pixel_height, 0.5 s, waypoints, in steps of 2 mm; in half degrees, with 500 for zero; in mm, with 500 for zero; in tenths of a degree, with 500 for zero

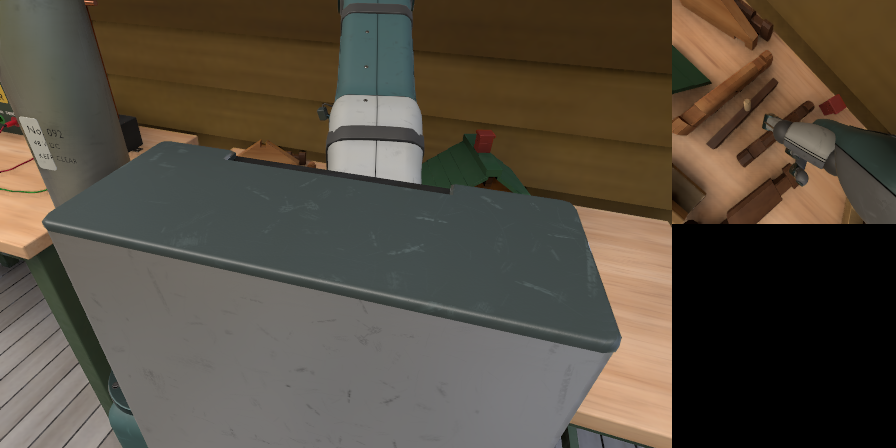R 42 501 867, -18 80 -58, 24 60 76, 0, tips 74 74 85, 22 54 78, 5 34 82. Base. Camera 1375, 1 57 82, 100 -2 0

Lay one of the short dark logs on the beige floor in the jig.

R347203416t500500500i500500500m500500500
